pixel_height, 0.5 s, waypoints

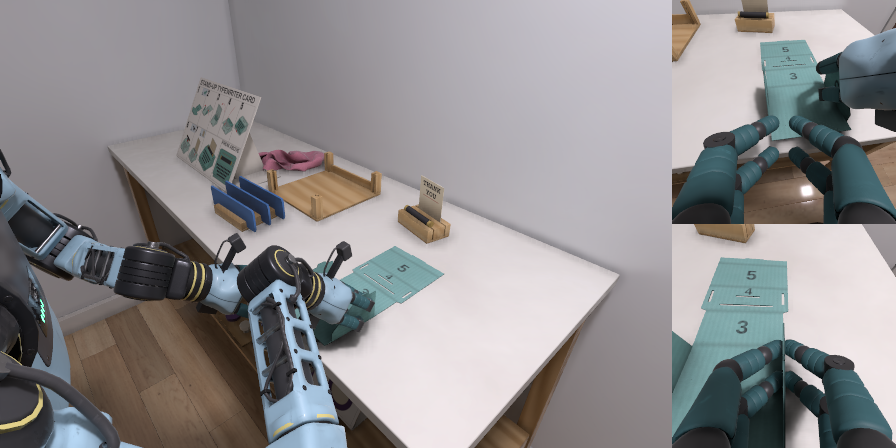R 34 485 510, 59 68 43, 64 -7 -76, 0, tips 19 -6 130, 19 6 131, -19 5 130, -19 -6 130. L -119 462 523, 70 58 43, 52 0 -85, 9, tips 19 12 131, 19 -12 131, -19 -13 131, -19 13 131. Base. Camera 528, -1 52 86, 100 2 0

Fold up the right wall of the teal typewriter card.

R367298054470500536500t500521487i500468477m500470478r500529479 L272294066500500500501t500500500i500499501m500500499r500500500 B500500500
